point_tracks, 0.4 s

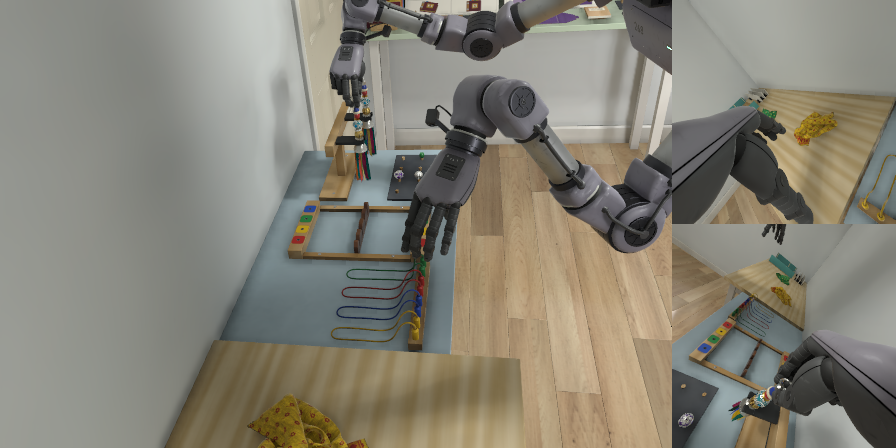R 51 -316 1573, 11 81 58, -32 58 -75, 8, tips 15 34 125, 21 57 126, 5 58 126, -11 40 66, -27 37 60. L 155 11 1002, 2 82 57, 62 -46 64, 96, tips 15 12 123, 26 -105 124, 5 -106 125, -16 -106 122, -40 -102 103. Base. Camera 934, -11 -81 -58
0: (350.8, 54.2, 1.504)
1: (356.7, 97.2, 1.584)
2: (353.5, 101.9, 1.563)
3: (0.015, 0.034, 0.125)
4: (0.021, 0.057, 0.126)
5: (0.005, 0.058, 0.126)
6: (-0.011, 0.040, 0.066)
7: (-0.027, 0.037, 0.060)
10: (435.2, 165.2, 0.933)
11: (447.6, 213.4, 1.039)
12: (410.7, 246.7, 0.965)
13: (0.015, 0.012, 0.123)
14: (0.026, -0.105, 0.124)
15: (0.005, -0.106, 0.125)
16: (-0.016, -0.106, 0.122)
17: (-0.040, -0.102, 0.103)
base: (0.000, 0.000, 0.000)

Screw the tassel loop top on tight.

0: (350.8, 54.2, 1.504)
1: (356.3, 98.0, 1.581)
2: (354.0, 101.3, 1.566)
3: (0.016, 0.045, 0.121)
4: (0.021, 0.048, 0.124)
5: (0.005, 0.053, 0.124)
6: (-0.011, 0.040, 0.064)
7: (-0.027, 0.037, 0.058)
